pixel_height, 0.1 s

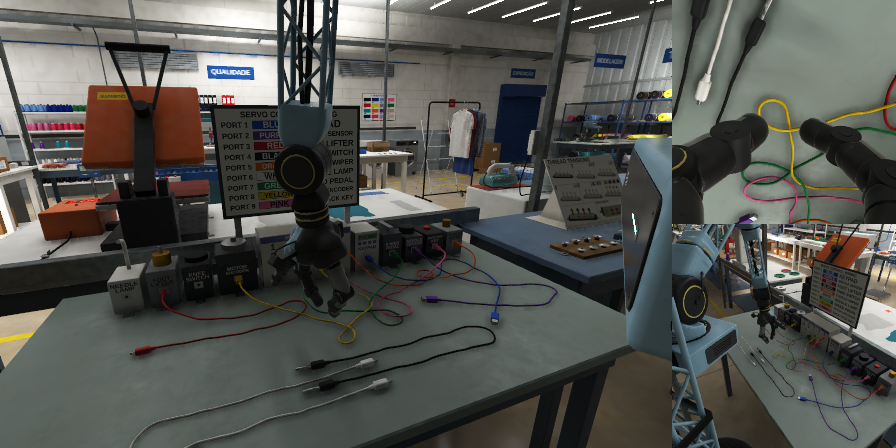R -26 340 571, 9 99 12, -69 -2 72, 23, tips 0 -24 176, 30 125 157, 0 22 178, -30 125 157. Camera 451, 0 30 95, 100 1 0

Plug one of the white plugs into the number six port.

R346314098499521500499t500500500i500500500m500500500r500500500
